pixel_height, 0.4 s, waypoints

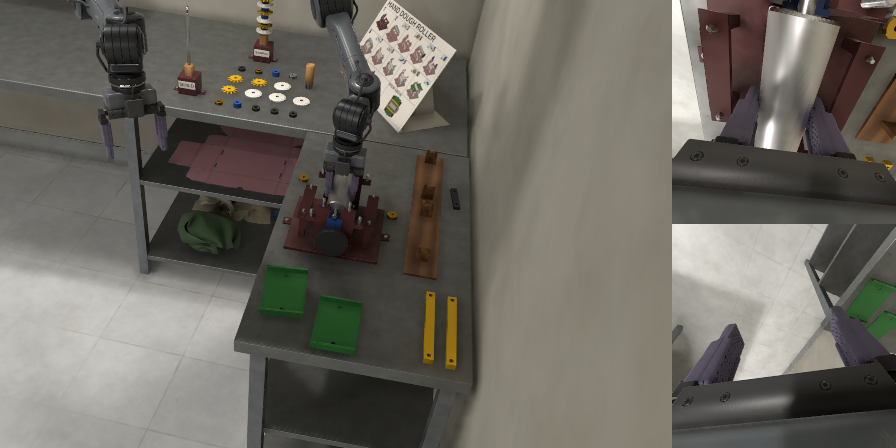R -325 772 1158, 8 98 -16, 90 0 44, 94. L 110 964 1325, -1 100 -1, 99 1 -15, 49. Base. Camera 1084, 6 62 78, 99 -10 0

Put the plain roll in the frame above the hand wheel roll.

R136146312 L340192116500500500490 B500500500
